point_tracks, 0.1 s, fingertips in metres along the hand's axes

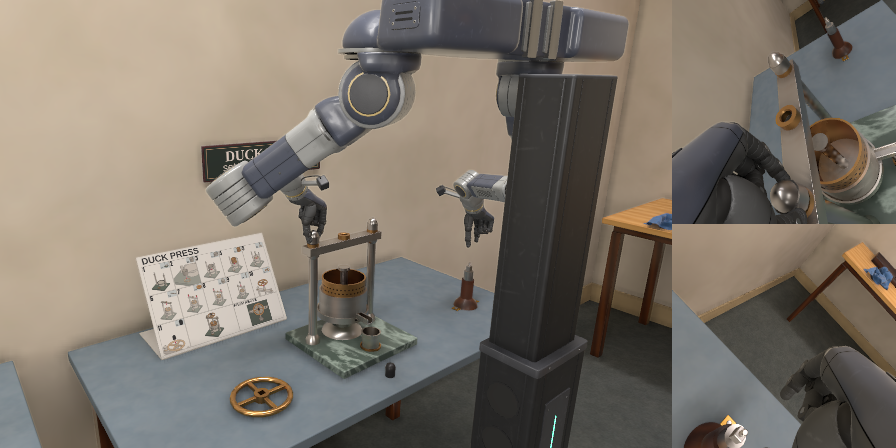R 446 55 1650, -2 96 28, 62 -21 76, 31, tips 15 15 124, 15 79 125, 6 44 74, -10 40 66, -22 39 59. L -59 32 1328, -3 96 28, -55 22 -80, 12, tips 16 -28 124, 15 -66 125, 7 -43 65, -9 -40 58, -21 -40 52. Base. Camera 740, 2 -96 -28
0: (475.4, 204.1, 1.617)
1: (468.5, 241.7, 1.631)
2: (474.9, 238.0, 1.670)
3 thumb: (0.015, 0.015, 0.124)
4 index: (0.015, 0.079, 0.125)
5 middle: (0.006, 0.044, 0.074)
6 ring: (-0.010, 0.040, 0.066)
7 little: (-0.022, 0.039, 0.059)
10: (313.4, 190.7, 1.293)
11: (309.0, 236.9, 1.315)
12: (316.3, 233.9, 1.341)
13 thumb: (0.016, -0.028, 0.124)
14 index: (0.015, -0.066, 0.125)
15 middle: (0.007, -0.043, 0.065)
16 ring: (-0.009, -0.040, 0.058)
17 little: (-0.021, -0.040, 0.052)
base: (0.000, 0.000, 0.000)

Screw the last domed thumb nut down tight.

0: (475.4, 204.2, 1.617)
1: (468.4, 241.7, 1.631)
2: (474.9, 238.1, 1.670)
3 thumb: (0.014, 0.015, 0.124)
4 index: (0.016, 0.079, 0.125)
5 middle: (0.006, 0.043, 0.074)
7 little: (-0.021, 0.039, 0.058)
10: (313.4, 190.7, 1.295)
11: (309.5, 235.9, 1.324)
12: (316.1, 234.8, 1.334)
13 thumb: (0.017, -0.049, 0.117)
14 index: (0.018, -0.046, 0.118)
15 middle: (0.007, -0.044, 0.063)
16 ring: (-0.010, -0.041, 0.057)
17 little: (-0.021, -0.040, 0.053)
